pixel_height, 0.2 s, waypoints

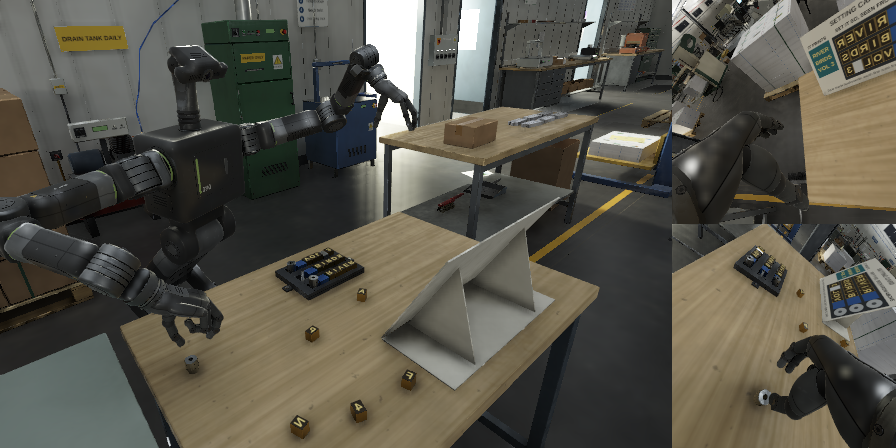R -303 529 628, -1 100 1, 86 0 50, 39, tips 15 20 124, 24 73 125, 6 73 125, -10 40 66, -21 39 60. L 170 255 1257, 0 100 0, -88 0 48, 96, tips 15 12 123, 21 -106 124, 4 -106 125, -13 -107 122, -28 -104 102. Base. Camera 612, -2 42 91, 100 4 0

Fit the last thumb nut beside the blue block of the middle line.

R188347062500484500499t500500500i500500500m500501500r500500500l501500499 L392125357500500500500
